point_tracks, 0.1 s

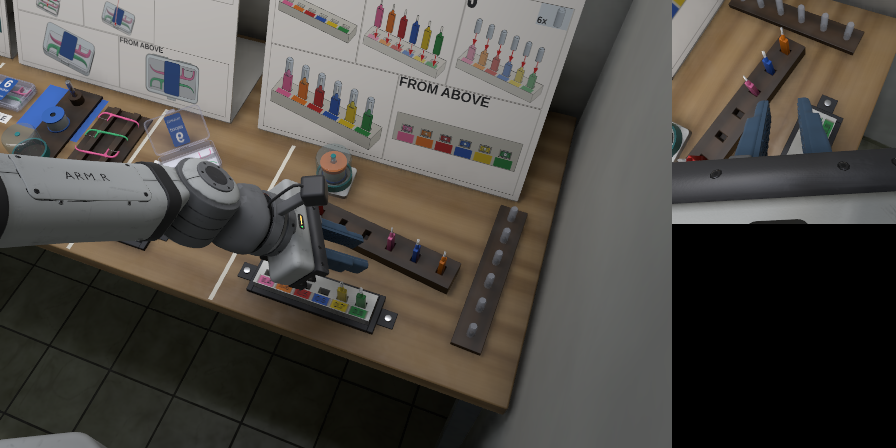R 22 35 741, 71 25 66, 15 86 -49, 24. Base. Camera 741, -3 -54 -84
0: (276.4, 227.6, 0.662)
1: (349.7, 235.8, 0.752)
2: (355.7, 267.7, 0.730)
base: (0.000, 0.000, 0.000)

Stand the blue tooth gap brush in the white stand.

0: (292.0, 235.2, 0.656)
1: (357.8, 233.3, 0.752)
2: (370.2, 263.7, 0.731)
